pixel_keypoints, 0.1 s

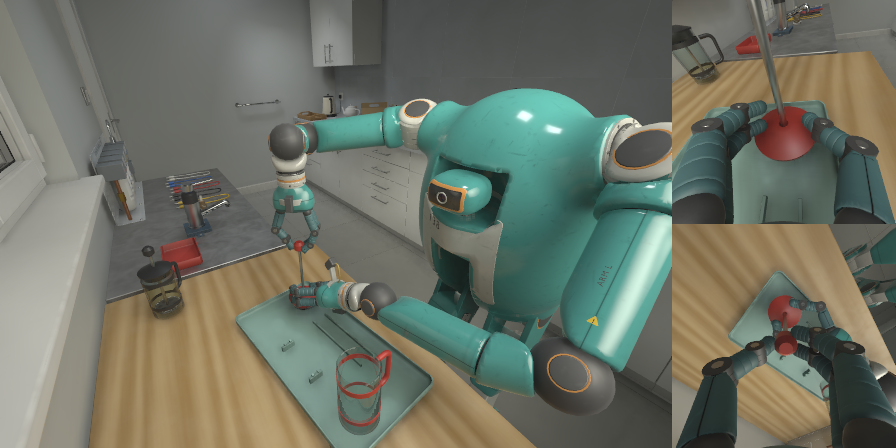R -88 47 718, 4 89 45, 99 1 -10, 15, tips 0 -17 145, 12 15 146, -12 16 146. L -78 163 771, -68 6 73, 72 -13 68, 38, tips 0 29 145, 12 -27 147, -12 -27 146. Base. Camera 546, -4 -89 -45

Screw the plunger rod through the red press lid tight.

R456456499458526504465530495t500516493i500489496m500486495 L501609504477598501461607508t500499501i500500500m500506499
